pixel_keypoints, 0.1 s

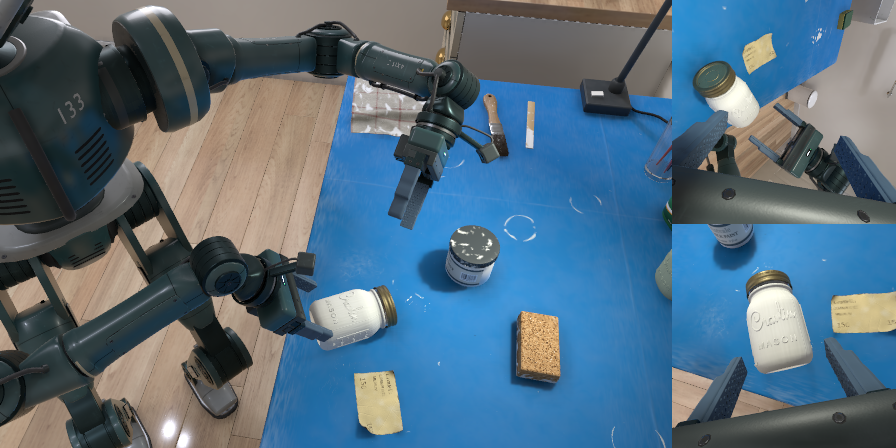R -32 131 931, 57 37 73, 28 75 -60, 80. L 100 -13 896, -37 93 -3, -24 -13 -96, 110. Camera 1668, 0 -63 -77

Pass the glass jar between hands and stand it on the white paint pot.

R427592501466577511488681491 L595374500
